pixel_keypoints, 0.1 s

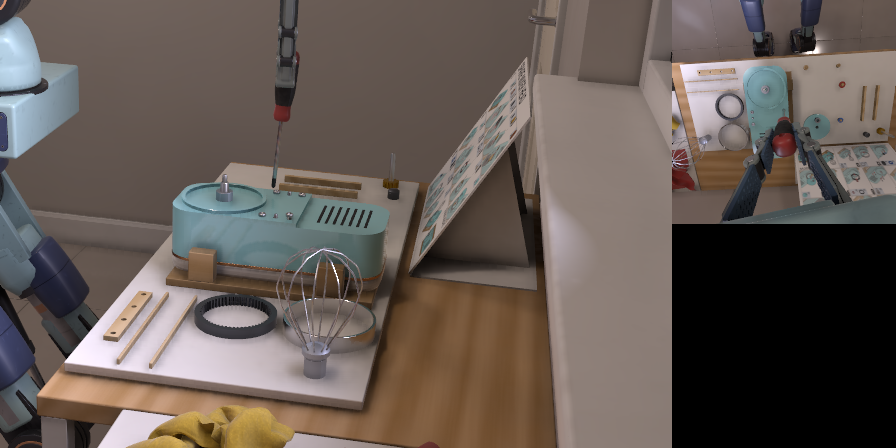R -70 -218 1515, -7 93 36, -5 -36 93, 31. Base. Camera 1366, 6 -93 -35

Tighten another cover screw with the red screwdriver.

R457146501452277504452267498 B500500500
